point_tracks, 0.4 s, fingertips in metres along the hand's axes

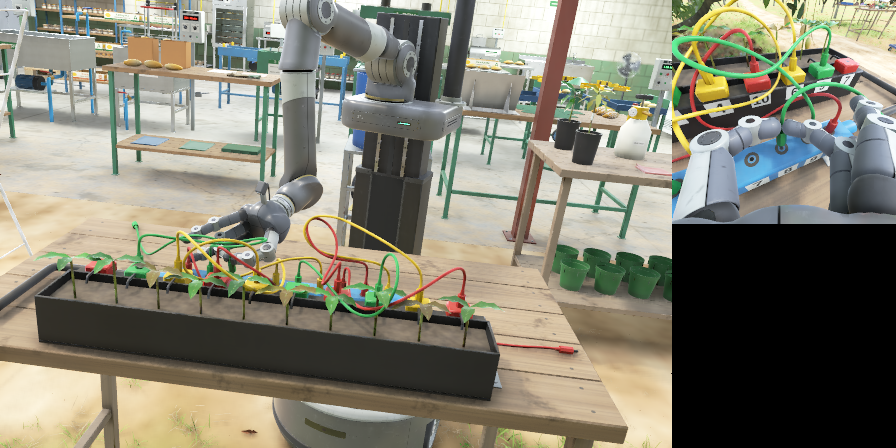R -218 71 1171, -49 56 -67, -87 -24 44, 1, tips 0 -16 158, 30 95 177, 0 8 161, -30 106 172. Base. Camera 572, 9 -94 -34
0: (261.7, 224.8, 1.251)
1: (231.8, 259.5, 1.167)
2: (223.8, 256.9, 1.176)
3 thumb: (0.000, -0.016, 0.158)
4 index: (0.030, 0.095, 0.177)
5 middle: (0.000, 0.008, 0.161)
6 ring: (-0.030, 0.106, 0.172)
base: (0.000, 0.000, 0.000)

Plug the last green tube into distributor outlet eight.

0: (260.3, 229.6, 1.252)
1: (230.2, 264.5, 1.167)
2: (222.5, 261.9, 1.176)
3 thumb: (0.000, -0.012, 0.156)
4 index: (0.030, 0.094, 0.177)
5 middle: (0.000, 0.001, 0.157)
6 ring: (-0.030, 0.108, 0.170)
